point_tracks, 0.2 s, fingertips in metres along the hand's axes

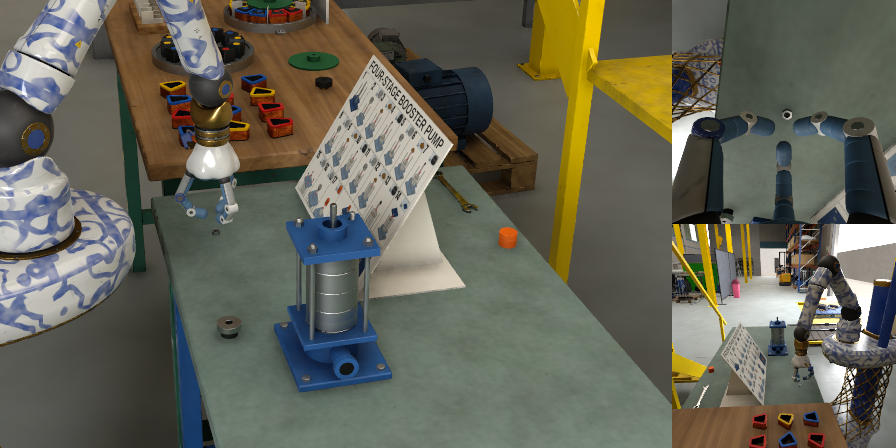R -216 -12 1976, -3 88 47, 99 -3 11, 24, tips 0 -20 132, 17 10 133, -17 10 133. Base. Camera 958, 2 -88 -47
0: (211.9, 154.9, 1.920)
1: (201.3, 216.7, 1.974)
2: (225.9, 216.0, 1.978)
3 thumb: (0.000, -0.020, 0.132)
4 index: (0.017, 0.010, 0.133)
5 middle: (-0.017, 0.010, 0.133)
base: (0.000, 0.000, 0.000)

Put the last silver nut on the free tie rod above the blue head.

0: (211.9, 155.5, 1.921)
1: (201.4, 217.0, 1.975)
2: (226.0, 216.9, 1.978)
